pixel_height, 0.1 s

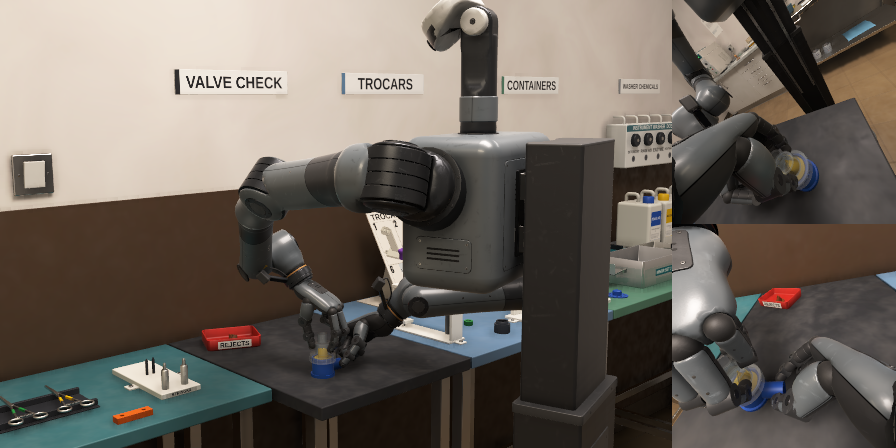R 1 555 1702, -49 69 -53, -57 21 80, 7, tips 17 30 123, 25 61 124, 6 45 63, -14 42 56. L -36 505 1663, 0 100 0, -92 0 38, 29, tips 16 -24 123, 26 -70 125, 6 -68 124, -14 -43 56. Base. Camera 574, 0 15 99, 100 1 0

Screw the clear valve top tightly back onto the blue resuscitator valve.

R339360018500500500493t504518494i499484494m500500501r500500501 L321343068500500500503t500502500i500498500m500498500r500500500 B500500500
